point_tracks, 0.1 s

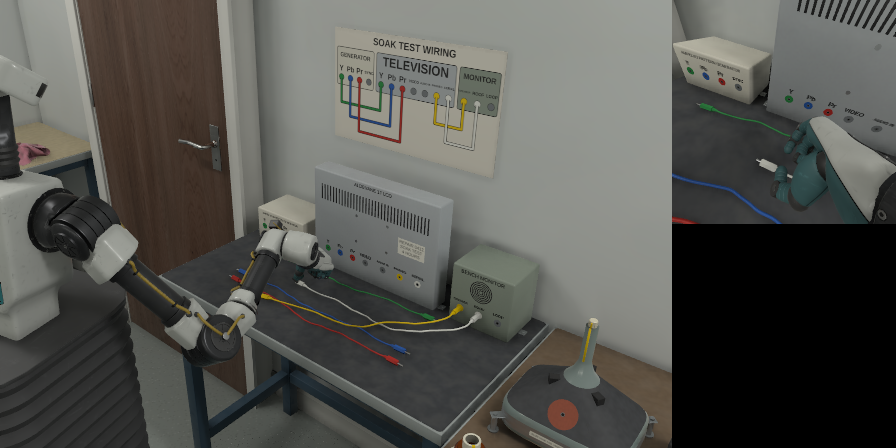R -82 140 1712, -30 68 67, 65 -37 66, 10, tips 18 29 106, 17 65 108, 6 43 74, -10 40 66, -21 39 60. Base. Camera 1703, 0 -90 -44
0: (316.7, 246.1, 1.631)
1: (300.4, 278.0, 1.702)
2: (308.0, 273.3, 1.722)
3: (0.018, 0.029, 0.106)
4: (0.017, 0.065, 0.108)
5: (0.006, 0.043, 0.074)
6: (-0.010, 0.040, 0.066)
7: (-0.021, 0.039, 0.060)
base: (0.000, 0.000, 0.000)

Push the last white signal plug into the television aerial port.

0: (314.3, 250.4, 1.642)
1: (298.1, 281.6, 1.713)
2: (306.0, 277.1, 1.733)
3: (0.017, 0.029, 0.106)
